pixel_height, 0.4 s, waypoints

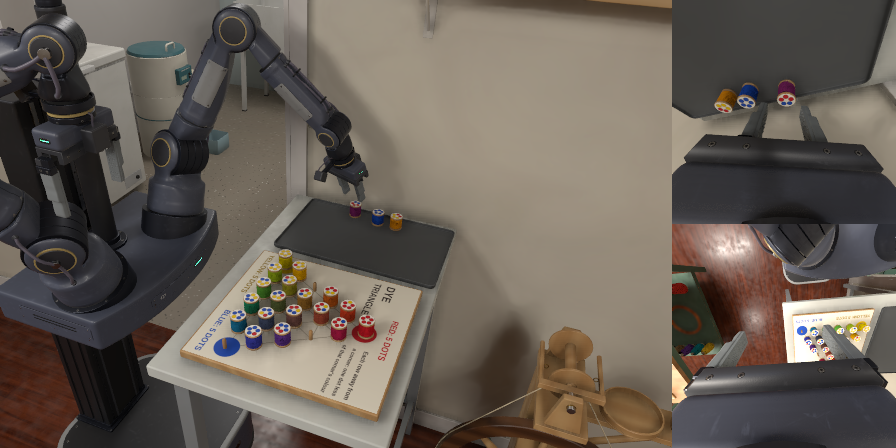R -368 420 717, 0 100 0, 35 0 94, 110. L 73 706 1236, 27 92 27, -71 0 70, 46. Base. Camera 791, 2 55 84, 100 -4 0

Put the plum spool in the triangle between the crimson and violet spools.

R090189371 L355195065501495499500 B500500500
